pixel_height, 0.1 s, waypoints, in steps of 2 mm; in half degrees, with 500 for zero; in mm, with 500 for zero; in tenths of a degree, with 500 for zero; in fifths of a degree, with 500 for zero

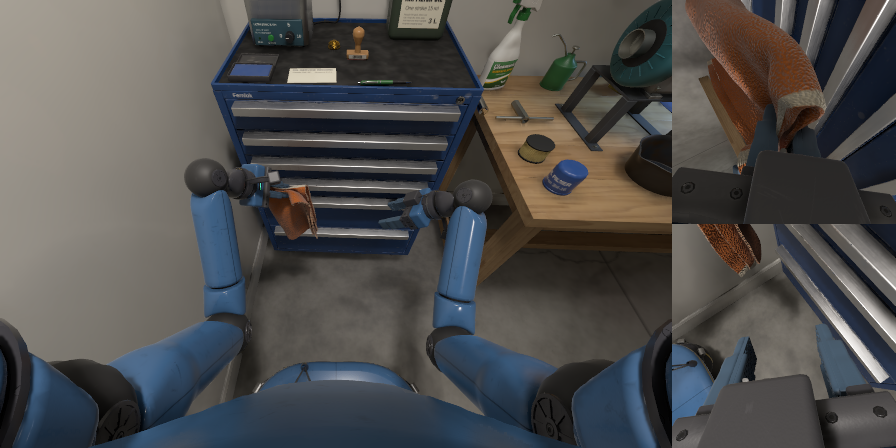R 148 585 441, -63 70 32, 46 0 89, 60. L -142 525 477, 47 72 51, 9 -62 78, 14. Base. Head 0 55. Camera 1151, 0 82 57, 100 0 0

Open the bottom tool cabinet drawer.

R387220269499501500500 L283197298500499500494 B500499499 E500496
